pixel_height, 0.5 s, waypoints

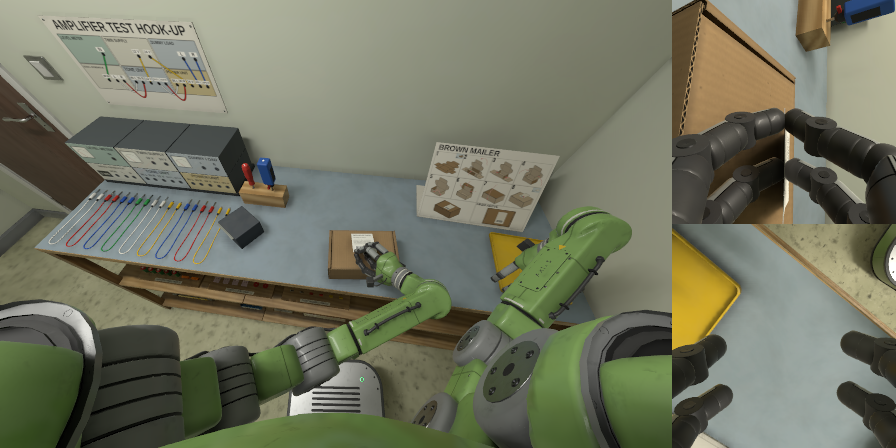R 494 612 258, 5 100 7, -86 8 -50, 70, tips 18 -43 145, 18 43 145, -18 43 145, -18 -43 145. L 82 648 353, -57 40 71, 0 -87 50, 0, tips 18 7 145, 18 -7 145, -18 -6 146, -18 8 146. Base. Camera 783, 0 81 58, 100 0 0

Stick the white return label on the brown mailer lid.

R511275171500500500501t500500500i500500500m500500500r500500500 L361255120500500500500t500499500i500503499m500504498r500495498 B500500500
